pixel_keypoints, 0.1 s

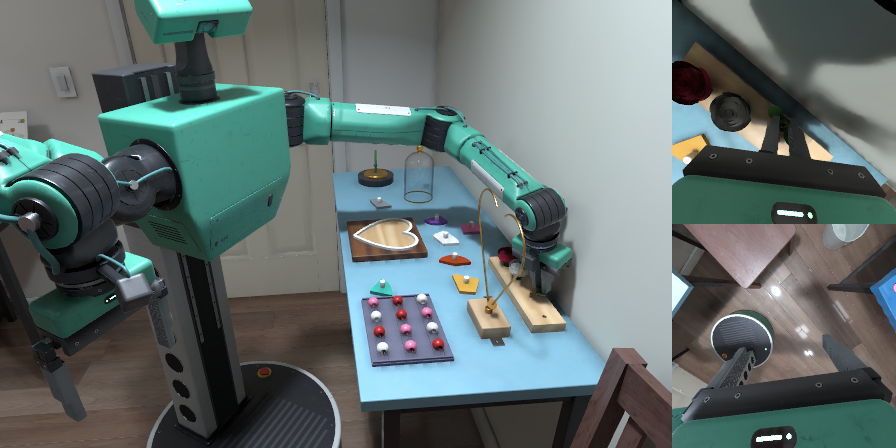R -239 163 522, 5 89 46, -49 42 -76, 110. L 456 135 1032, 26 78 56, 54 36 -76, 14. Base. Camera 654, -5 -89 -45

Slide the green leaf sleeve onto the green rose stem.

R258582500 L703522497709588499698579494 B500500500
